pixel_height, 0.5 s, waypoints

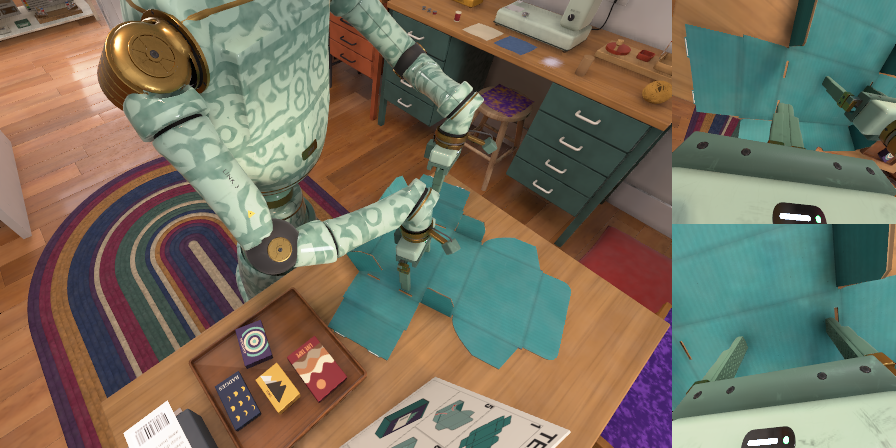R 187 730 439, 16 98 -9, -51 0 -86, 110. L 243 639 604, -6 98 -21, -50 -21 -84, 0. Base. Camera 746, 0 79 61, 100 0 0

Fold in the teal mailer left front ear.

R415267007501500499499 L399164106501500501501 B500500500
